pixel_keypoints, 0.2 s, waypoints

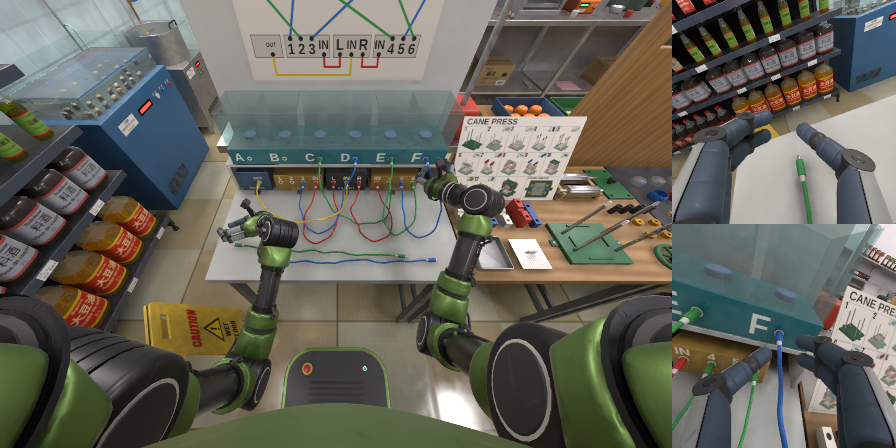R 315 -184 730, 12 -66 74, 91 -23 -35, 26, tips 0 -22 145, 12 21 147, -12 21 147. L -336 16 697, -94 13 32, 22 -52 83, 26, tips 0 22 145, 12 -21 146, -12 -21 147. Base. Head 0 55. Camera 1503, 0 -57 -82

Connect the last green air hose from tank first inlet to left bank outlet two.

R599470422591441437611437420t500499500i500500500m500500500 L425502515398502518387517507t500501500i500500500m500499500 B500500500 E499500
